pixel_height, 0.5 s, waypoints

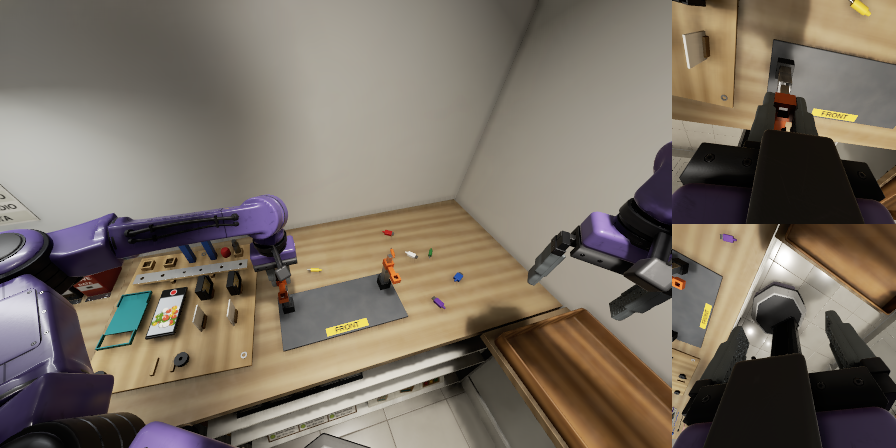R 363 325 197, 0 100 0, 84 0 -55, 94. L -139 518 349, 0 100 0, 97 0 26, 23. Base. Camera 682, 0 69 73, 100 0 0

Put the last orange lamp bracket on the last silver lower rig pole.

R574289357 L282285129500498500477 B500500500
